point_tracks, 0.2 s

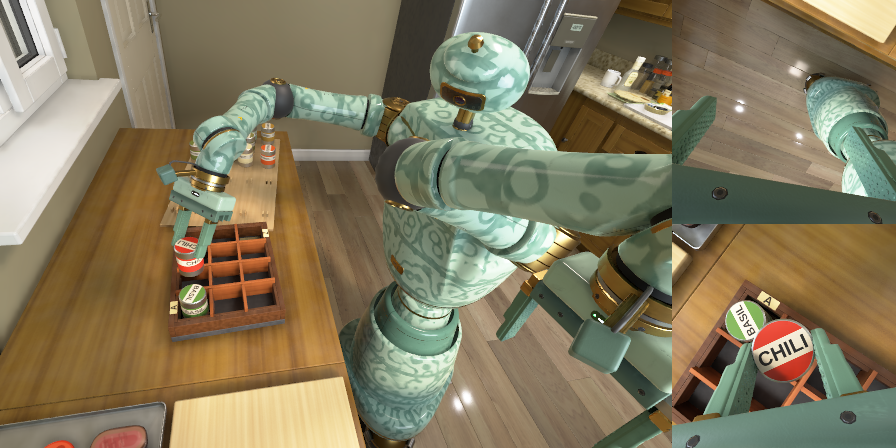R -282 42 690, -35 92 18, -87 -39 30, 46. L 213 153 351, -12 77 63, -40 -62 68, 110. Base. Camera 649, 13 -77 -63
0: (205.7, 186.3, 0.669)
1: (201.2, 252.0, 0.680)
2: (175.2, 238.0, 0.700)
10: (631.7, 301.6, 0.276)
11: (504.9, 325.2, 0.395)
12: (614.6, 448.4, 0.307)
base: (0.000, 0.000, 0.000)

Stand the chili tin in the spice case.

0: (208.3, 201.1, 0.693)
1: (201.9, 263.2, 0.706)
2: (180.5, 251.4, 0.723)
10: (631.3, 301.6, 0.276)
11: (504.7, 325.2, 0.395)
12: (614.3, 448.3, 0.307)
